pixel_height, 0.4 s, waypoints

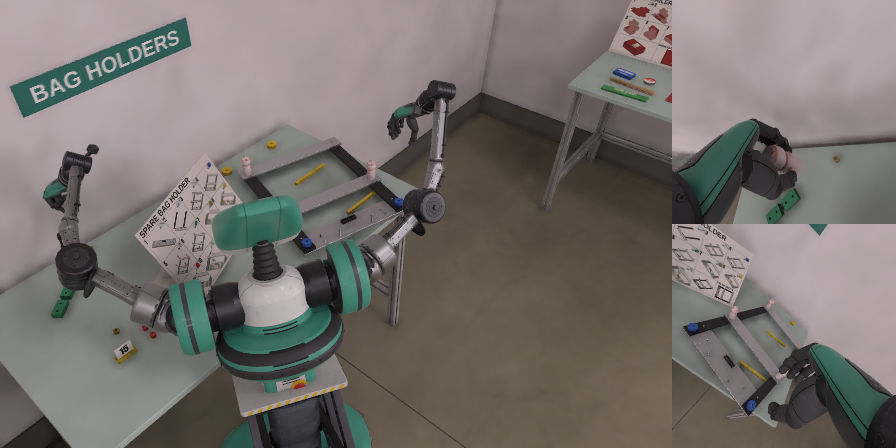R 192 1004 1493, -1 100 0, -79 -1 61, 45, tips 15 17 124, 21 76 125, 4 76 125, -13 77 122, -28 79 109. L -829 1123 1319, 0 100 0, 98 0 -22, 23, tips 15 -28 124, 24 -66 125, 6 -65 126, -10 -43 56, -22 -42 51. Base. Camera 1361, -1 67 74, 100 2 0

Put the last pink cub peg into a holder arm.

R402137356 L070191295499470500486t501485496i499508498m500508497r500501500l501501501 B500500500
